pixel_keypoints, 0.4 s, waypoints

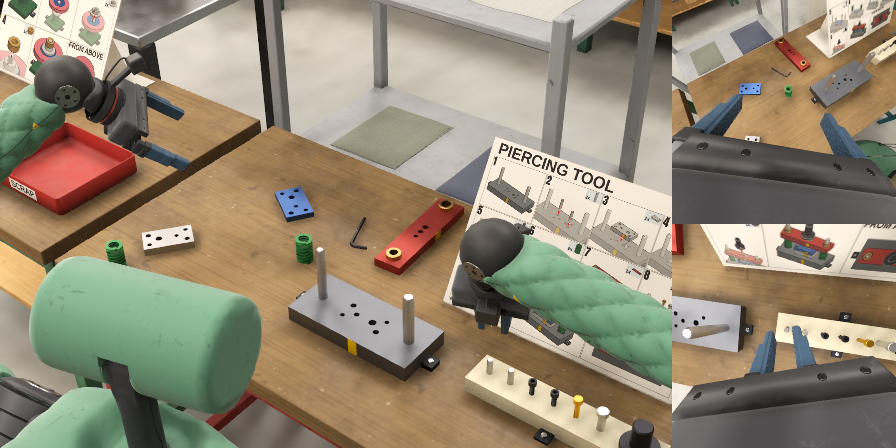R 238 149 1497, 14 54 83, 94 18 -28, 24. L -261 -143 1637, 74 34 58, 17 74 -65, 110. Camera 1149, -4 -81 -59

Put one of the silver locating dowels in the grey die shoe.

R650625525638678522666687521 L279326500345411500340330500
